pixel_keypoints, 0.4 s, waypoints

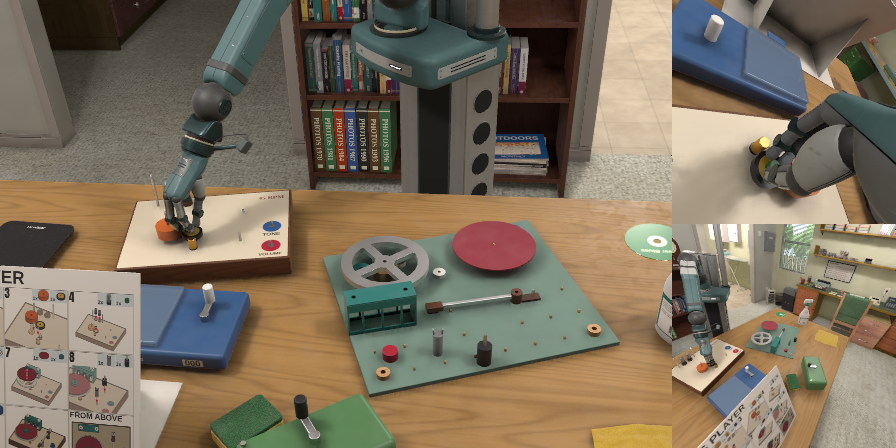R -281 -1 1508, 6 82 57, -63 47 -61, 6, tips 15 35 125, 24 56 126, 6 57 126. Base. Camera 924, -6 -82 -57

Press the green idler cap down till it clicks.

R344419500362491502348505498t500495500i500507500m500505499 B500500500
